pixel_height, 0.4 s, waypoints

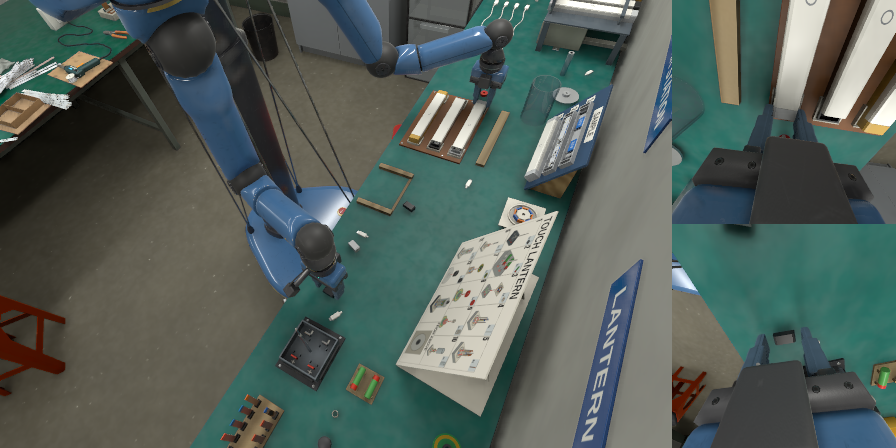R -120 873 390, 0 100 1, 81 1 -59, 47. L 368 877 1011, 0 100 0, -87 0 50, 32. Base. Camera 908, -10 83 55, 99 12 0

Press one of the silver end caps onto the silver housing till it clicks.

R329286035 L482098036500500500490 B500500500
